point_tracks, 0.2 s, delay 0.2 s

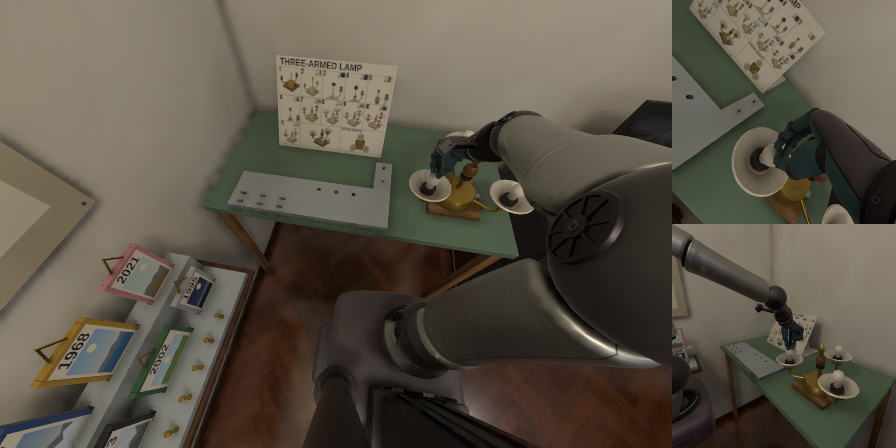R 281 -145 616, 0 50 87, -12 -86 49, 3, tips 15 36 124, 23 56 125, 6 52 123, -10 40 66, -21 39 60. Base. Camera 1426, 0 -50 -87
0: (457.5, 133.8, 0.512)
1: (438.4, 173.6, 0.611)
2: (435.5, 167.4, 0.622)
3: (0.015, 0.036, 0.124)
4: (0.023, 0.056, 0.125)
5: (0.006, 0.052, 0.123)
6: (-0.010, 0.040, 0.066)
7: (-0.021, 0.039, 0.060)
base: (0.000, 0.000, 0.000)

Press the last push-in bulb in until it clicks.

0: (496.9, 106.5, 0.459)
1: (474.3, 164.2, 0.542)
2: (460.3, 140.6, 0.584)
3: (0.015, 0.009, 0.124)
4: (0.023, 0.085, 0.125)
5: (0.006, 0.089, 0.126)
6: (-0.010, 0.041, 0.066)
